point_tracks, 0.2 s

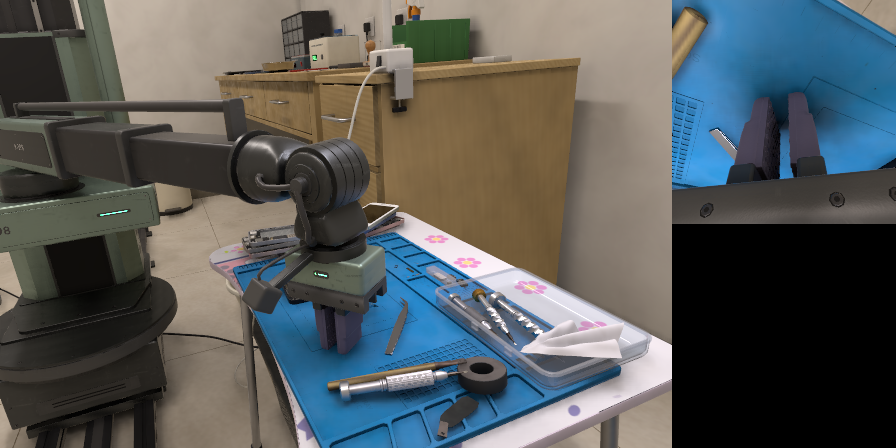R 6 124 513, 8 94 33, -85 -11 51, 11. Camera 303, -7 -94 -33
0: (331.5, 233.8, 0.473)
1: (352.0, 336.2, 0.505)
2: (328.4, 329.7, 0.521)

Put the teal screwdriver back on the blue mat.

0: (331.7, 233.6, 0.474)
1: (351.5, 336.1, 0.505)
2: (328.7, 329.8, 0.521)
